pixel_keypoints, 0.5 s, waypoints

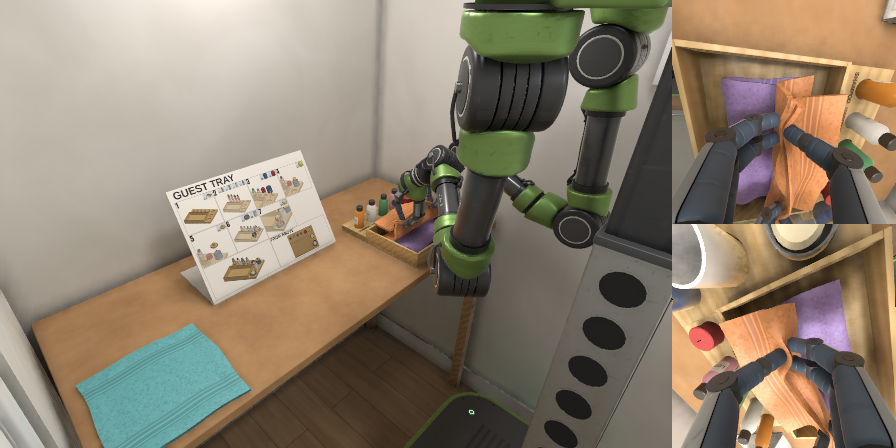R 310 -71 1308, -9 80 60, 45 57 -69, 0, tips 0 -5 141, 12 12 144, -12 11 145. L 206 -13 1211, -11 80 60, -69 -49 54, 2, tips 0 8 142, 12 -12 146, -12 -11 145. Base. Camera 677, -2 -87 -50

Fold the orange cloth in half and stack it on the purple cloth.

R611436495599480497603486497t500516491i500485493m500483492 L585462495572508495576513499t500482491i500518492m500517492 B500500500
